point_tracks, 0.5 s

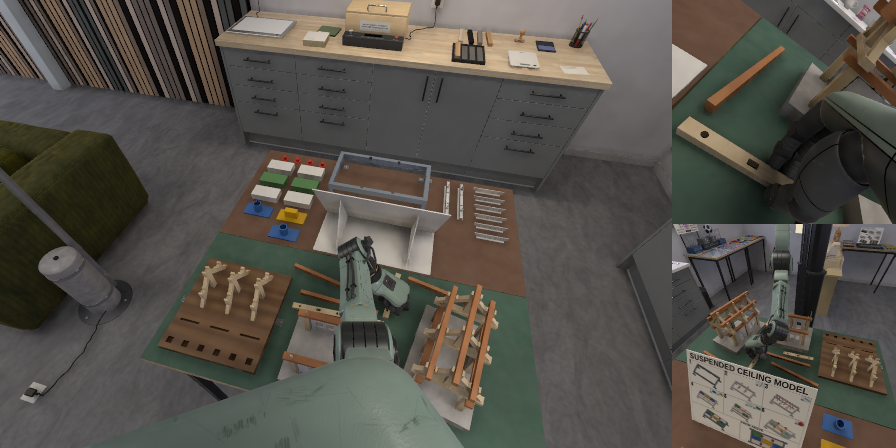R 173 249 1031, 2 65 76, 92 29 -27, 15, tips 19 36 149, 31 69 150, 8 70 150, -13 48 79. Base. Head 72 50. Camera 948, 0 -65 -76
0: (394.2, 282.4, 0.940)
1: (384.6, 299.9, 1.036)
2: (395.3, 303.8, 1.026)
3: (0.019, 0.036, 0.149)
4: (0.031, 0.069, 0.150)
5: (0.008, 0.070, 0.150)
6: (-0.013, 0.048, 0.079)
base: (0.000, 0.000, 0.000)
head: (1.252, 0.869)

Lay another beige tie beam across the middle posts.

0: (394.5, 278.7, 0.918)
1: (386.9, 298.0, 1.011)
2: (393.4, 300.0, 1.006)
3: (0.020, 0.049, 0.146)
4: (0.030, 0.064, 0.149)
5: (0.007, 0.066, 0.148)
6: (-0.013, 0.048, 0.072)
head: (1.249, 0.869)
